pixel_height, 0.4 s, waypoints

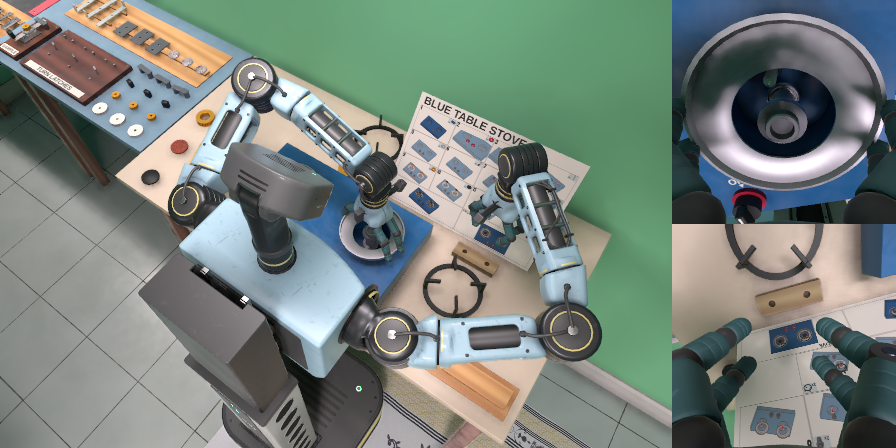R 313 955 579, 0 100 0, -63 0 78, 50, tips 19 -33 131, 19 33 131, -19 33 131, -19 -33 131. L 52 1028 617, 0 100 0, 62 0 -78, 112, tips 18 79 122, 19 -80 122, -19 -80 122, -19 79 122. Base. Camera 1120, -3 85 53, 100 3 0

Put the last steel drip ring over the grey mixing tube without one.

R493226166500500500499t500500500i500500500m500500500r500500500 L371234072500500500500t500490505i500514506m500516507r500486506 B500500500
